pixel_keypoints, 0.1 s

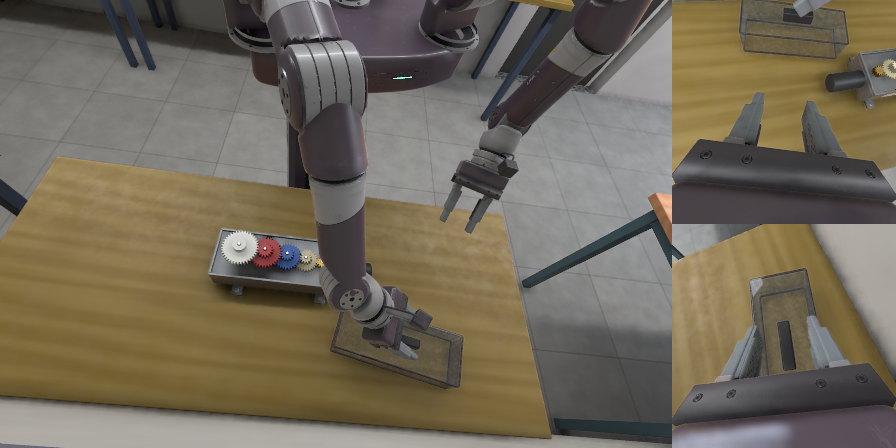R 143 216 612, 59 57 58, -28 81 -51, 55. L 262 -5 693, -38 89 25, -91 -41 10, 47. Base. Camera 737, 12 -49 -86

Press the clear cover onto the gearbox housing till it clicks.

R538632530572647519567690535 L646417500
